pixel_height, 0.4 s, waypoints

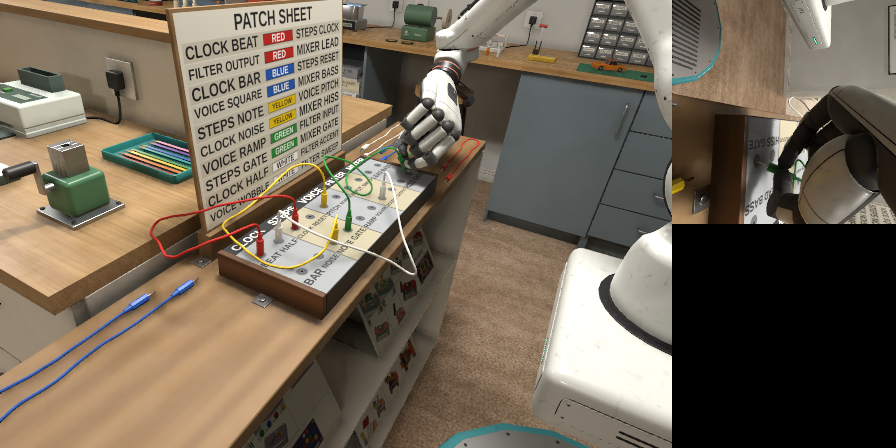R 152 355 847, -65 74 -17, 27 1 -96, 0, tips 24 53 155, 26 77 157, 9 64 89, -14 61 80, -31 59 73. Base. Camera 421, 3 51 86, 100 -6 0

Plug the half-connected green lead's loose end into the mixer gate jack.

R402163064500500501501t501510495i502491495m500500500r500500500l501499501
